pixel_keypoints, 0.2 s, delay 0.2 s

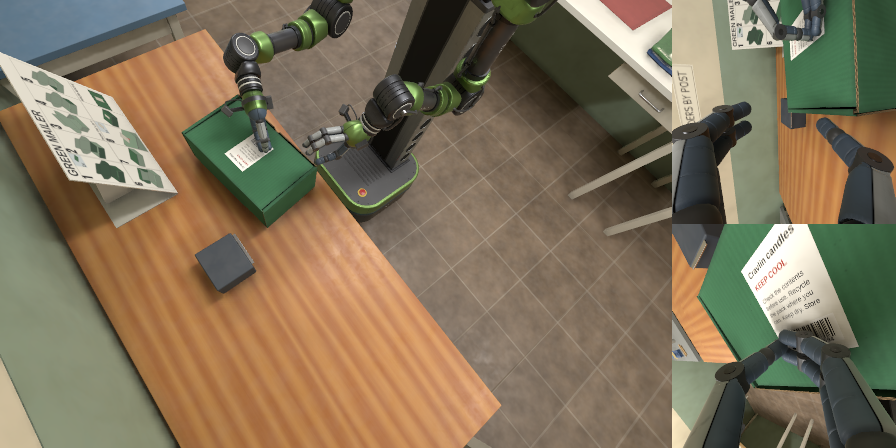R -202 -220 891, 7 76 64, -33 -59 74, 0, tips 0 -5 145, 12 3 146, -12 4 146. L -52 -181 813, -90 42 14, 24 18 95, 72, tips 0 45 146, 12 -44 147, -12 -44 147. Base. Camera 934, 12 -32 -94

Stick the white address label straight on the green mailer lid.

R412310499t500501500i500500500m500499500 L521363500484406504472383495t500500500i500500500m500500500 B500500500
